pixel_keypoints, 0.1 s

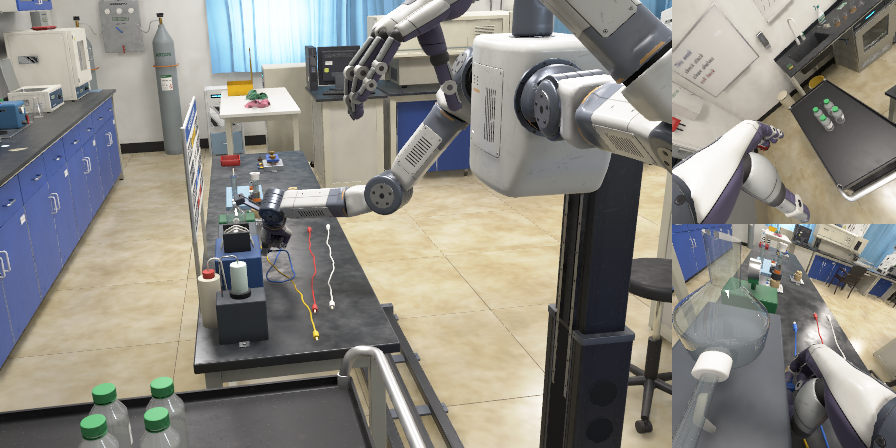R -204 87 1928, -28 88 37, 24 -31 92, 0, tips 12 37 105, 19 56 108, 7 45 63, -10 43 56, -22 41 51. L 80 -140 787, 3 95 32, 99 -7 11, 96, tips 15 12 123, 21 -106 124, 4 -106 125, -13 -107 122, -28 -104 102. Base. Camera 725, -3 -95 -32

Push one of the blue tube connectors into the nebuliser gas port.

R430489495419546498422542498t511528479i507472477m500500500r500500500l500500500 L568156500 B500500500
